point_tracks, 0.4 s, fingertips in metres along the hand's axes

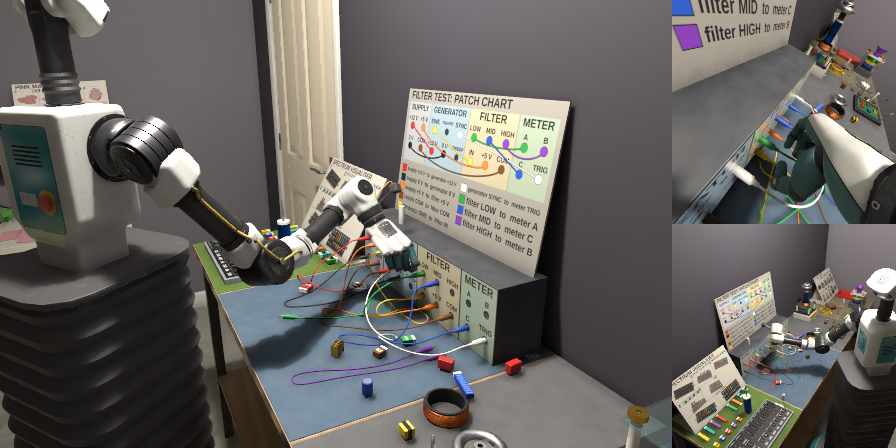R 170 114 1261, 25 86 45, 54 27 -80, 10, tips 17 29 107, 18 65 108, 7 43 74, -10 41 64, -22 40 58. Base. Camera 637, -3 -95 -32
0: (393.9, 227.7, 1.207)
1: (399.4, 266.9, 1.273)
2: (407.3, 271.0, 1.249)
3 thumb: (0.017, 0.029, 0.107)
4 index: (0.018, 0.065, 0.108)
5 middle: (0.007, 0.043, 0.074)
6 ring: (-0.010, 0.041, 0.064)
7 little: (-0.022, 0.040, 0.058)
base: (0.000, 0.000, 0.000)

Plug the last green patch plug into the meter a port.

0: (376.3, 229.4, 1.197)
1: (375.8, 267.8, 1.269)
2: (387.1, 270.1, 1.255)
5 middle: (0.007, 0.044, 0.074)
6 ring: (-0.010, 0.041, 0.066)
7 little: (-0.021, 0.039, 0.059)
